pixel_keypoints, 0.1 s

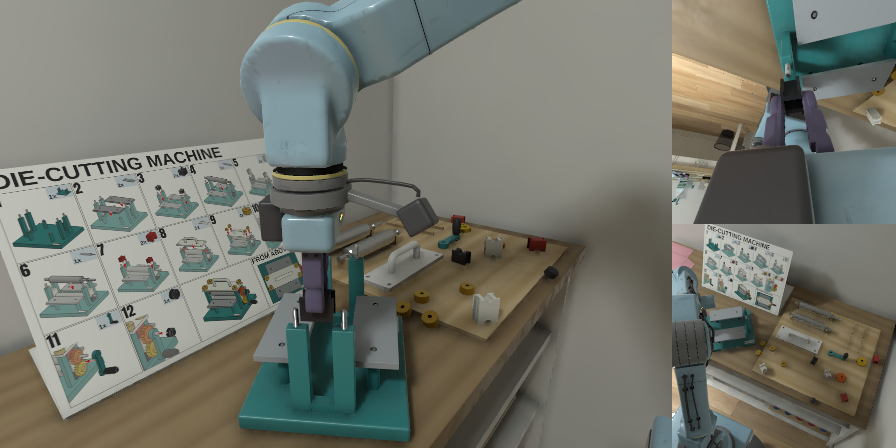R -19 67 356, 2 95 31, 11 -31 94, 19. Base. Camera 336, -3 -95 -32

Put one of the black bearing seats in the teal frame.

R474424503477626511482600495 B500500500
